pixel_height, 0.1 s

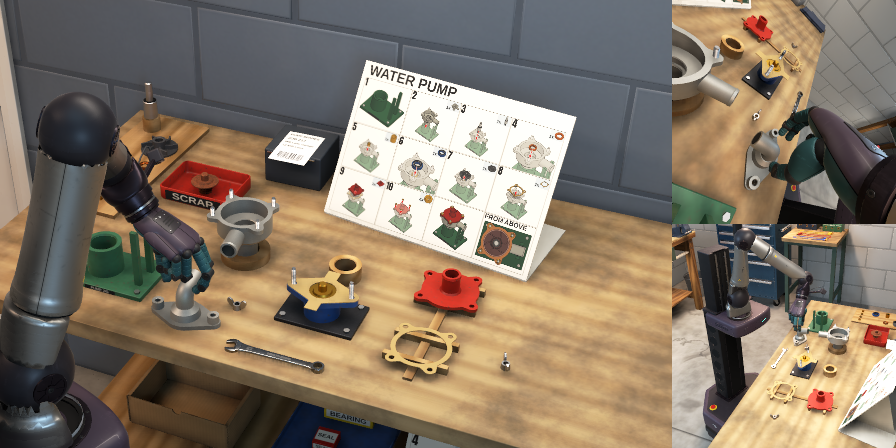R -234 1107 1485, 0 100 0, 93 0 -37, 44, tips 15 17 124, 23 76 125, 6 76 125, -10 41 66, -22 39 59. Base. Camera 1187, 1 56 83, 100 -2 0

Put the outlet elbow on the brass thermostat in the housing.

R183294047500500500501t500500500i500500500m500501500r500500500l500500500 B500500500
